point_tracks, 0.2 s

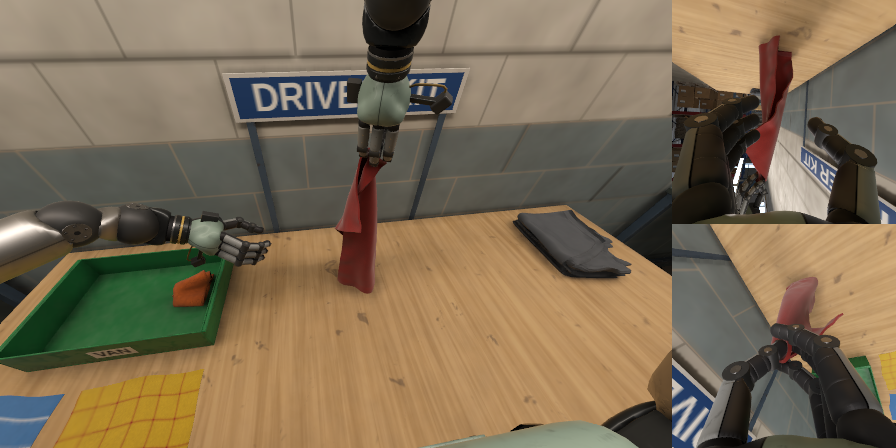R 79 -137 439, 5 52 85, -27 83 -49, 0, tips 0 -4 144, 23 -5 143, 0 12 149, -23 -7 142. L -191 39 555, 81 17 56, -35 -63 69, 56, tips 0 38 145, 23 -36 147, 0 -36 147, -23 -36 147. Base. Head -8 42. Camera 670, 0 -74 -67
0: (383.9, 90.2, 0.336)
1: (376.3, 149.6, 0.444)
2: (374.5, 156.5, 0.434)
3: (0.000, -0.004, 0.144)
4: (0.023, -0.005, 0.143)
5: (0.000, 0.012, 0.149)
6: (-0.023, -0.007, 0.142)
10: (202.4, 231.7, 0.487)
11: (256.0, 228.7, 0.581)
12: (259.6, 249.6, 0.529)
13: (0.000, 0.038, 0.145)
14: (0.023, -0.036, 0.147)
15: (0.000, -0.036, 0.147)
16: (-0.023, -0.036, 0.147)
base: (0.000, 0.000, 0.000)
head: (-0.141, 0.734)

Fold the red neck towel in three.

0: (382.7, 88.7, 0.335)
1: (376.7, 149.2, 0.442)
2: (373.9, 155.9, 0.432)
3: (0.000, 0.012, 0.134)
4: (0.023, -0.005, 0.142)
5: (0.000, -0.007, 0.142)
6: (-0.023, -0.008, 0.142)
10: (206.1, 230.5, 0.475)
11: (259.3, 226.4, 0.571)
12: (264.9, 246.6, 0.521)
13: (0.000, 0.037, 0.145)
